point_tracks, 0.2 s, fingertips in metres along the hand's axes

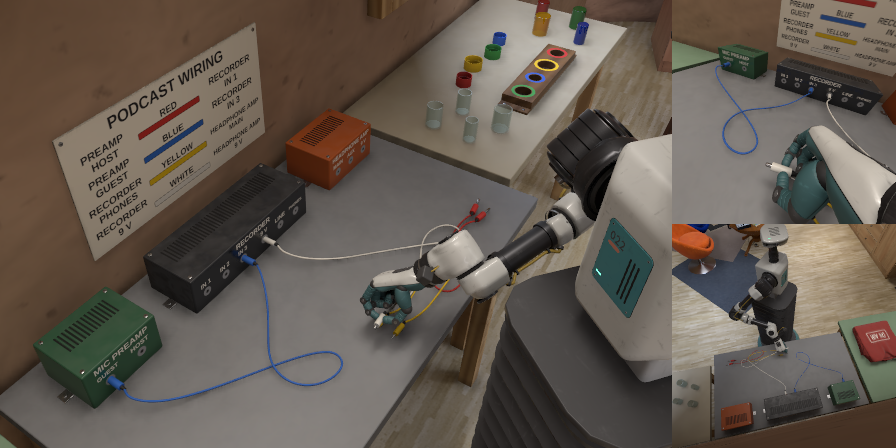R 87 196 1331, -23 91 34, -84 -36 40, 1, tips 18 34 106, 19 56 108, 7 45 63, -10 43 56, -22 42 51. Base. Camera 1106, 0 -74 -67
0: (394.2, 267.8, 1.290)
1: (383.1, 323.4, 1.327)
2: (374.0, 318.9, 1.335)
3 thumb: (0.018, 0.034, 0.106)
4 index: (0.019, 0.056, 0.108)
5 middle: (0.007, 0.045, 0.063)
6 ring: (-0.010, 0.043, 0.056)
7 little: (-0.022, 0.042, 0.051)
base: (0.000, 0.000, 0.000)

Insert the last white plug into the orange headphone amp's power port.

0: (395.3, 266.8, 1.292)
1: (383.9, 322.3, 1.328)
2: (375.1, 318.0, 1.337)
3 thumb: (0.018, 0.038, 0.104)
4 index: (0.019, 0.052, 0.106)
5 middle: (0.007, 0.044, 0.063)
7 little: (-0.021, 0.042, 0.051)
base: (-0.019, -0.024, 0.002)
